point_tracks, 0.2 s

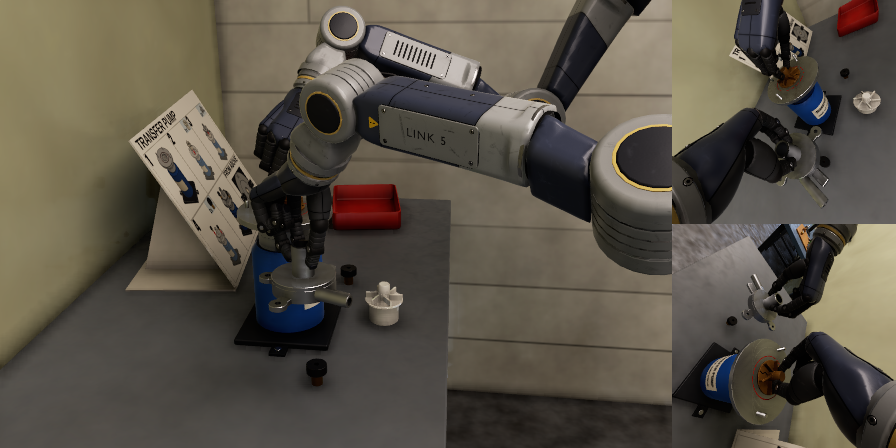R -73 -49 992, -30 85 43, -26 36 -89, 6, tips 15 30 124, 16 58 126, 6 44 69, -9 40 61, -20 39 55. L -41 35 853, 2 93 37, 59 29 -76, 19, tips 15 -28 124, 24 -63 125, 6 -62 125, -10 -43 55, -22 -42 50. Base. Camera 538, -2 -93 -37
0: (307.9, 111.2, 0.940)
1: (286.5, 185.8, 1.003)
2: (280.5, 191.6, 0.980)
3: (0.015, 0.030, 0.124)
4: (0.016, 0.058, 0.126)
5: (0.006, 0.044, 0.069)
6: (-0.009, 0.040, 0.061)
7: (-0.020, 0.039, 0.055)
10: (297.0, 157.0, 0.808)
11: (310.3, 256.8, 0.838)
12: (292.7, 246.5, 0.868)
13: (0.015, -0.028, 0.124)
14: (0.024, -0.063, 0.125)
15: (0.006, -0.062, 0.125)
16: (-0.010, -0.043, 0.055)
17: (-0.022, -0.042, 0.050)
base: (0.000, 0.000, 0.000)

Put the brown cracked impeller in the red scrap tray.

0: (307.9, 109.5, 0.939)
1: (285.9, 185.0, 1.000)
2: (281.3, 189.4, 0.982)
3: (0.016, 0.042, 0.121)
4: (0.018, 0.046, 0.122)
5: (0.006, 0.044, 0.067)
6: (-0.010, 0.040, 0.059)
7: (-0.020, 0.039, 0.053)
10: (296.9, 155.9, 0.808)
11: (306.9, 253.8, 0.843)
12: (295.9, 247.4, 0.861)
13: (0.018, -0.052, 0.116)
14: (0.022, -0.051, 0.121)
15: (0.005, -0.052, 0.121)
